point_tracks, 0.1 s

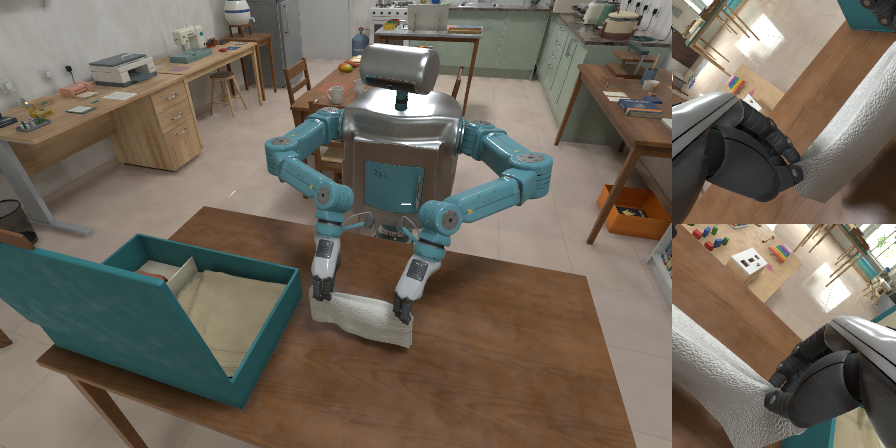R -18 159 855, 2 80 60, -31 58 -76, 3, tips 15 40 123, 20 58 125, 4 58 124. L 154 193 807, 3 80 60, 50 -53 68, 1, tips 16 -42 123, 22 -58 125, 4 -58 124. Base. Camera 1592, -2 -80 -60
0: (325.4, 252.6, 0.783)
1: (329.0, 287.6, 0.864)
2: (325.8, 294.7, 0.846)
3: (0.015, 0.040, 0.123)
4: (0.020, 0.058, 0.125)
5: (0.004, 0.058, 0.124)
10: (409.9, 271.4, 0.735)
11: (406.4, 307.0, 0.815)
12: (402.8, 313.7, 0.800)
13: (0.016, -0.042, 0.123)
14: (0.022, -0.058, 0.125)
15: (0.004, -0.058, 0.124)
base: (0.000, 0.000, 0.000)

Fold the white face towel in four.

0: (327.4, 258.1, 0.794)
1: (330.2, 293.6, 0.871)
2: (327.4, 299.6, 0.856)
3: (0.018, 0.056, 0.116)
4: (0.020, 0.047, 0.120)
5: (0.004, 0.053, 0.122)
10: (411.1, 276.6, 0.745)
11: (406.9, 312.8, 0.821)
12: (403.7, 319.0, 0.807)
13: (0.017, -0.057, 0.116)
14: (0.021, -0.047, 0.121)
15: (0.005, -0.056, 0.122)
